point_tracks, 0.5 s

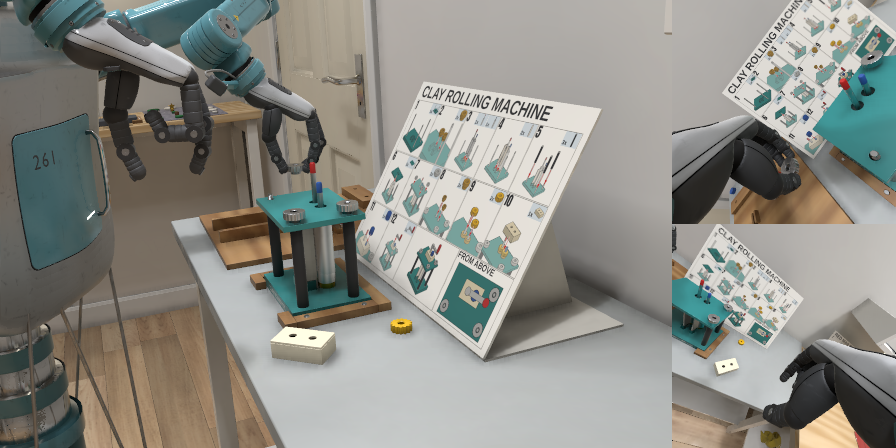R -159 -57 673, 8 95 29, 99 -10 6, 24, tips 15 19 125, 15 74 125, 6 43 74. L -64 -93 1112, 6 93 37, -98 12 -14, 20, tips 15 -30 124, 24 -64 125, 6 -64 125. Base. Camera 393, -8 -95 -29
0: (146.0, 30.5, 0.638)
1: (141.9, 164.2, 0.672)
2: (189.5, 159.8, 0.675)
3: (0.015, 0.019, 0.125)
4: (0.015, 0.074, 0.125)
5: (0.006, 0.043, 0.074)
10: (287.2, 85.9, 1.067)
11: (281.0, 164.2, 1.109)
12: (306.2, 161.6, 1.114)
13: (0.015, -0.030, 0.124)
14: (0.024, -0.064, 0.125)
15: (0.006, -0.064, 0.125)
base: (0.000, 0.000, 0.000)

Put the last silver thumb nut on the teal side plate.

0: (145.4, 30.5, 0.638)
1: (141.2, 164.2, 0.672)
2: (189.1, 159.8, 0.675)
5: (0.006, 0.044, 0.074)
10: (262.2, 79.8, 0.978)
11: (259.9, 165.4, 1.017)
12: (275.9, 162.6, 1.028)
13: (0.017, -0.046, 0.119)
14: (0.023, -0.055, 0.123)
15: (0.006, -0.058, 0.122)
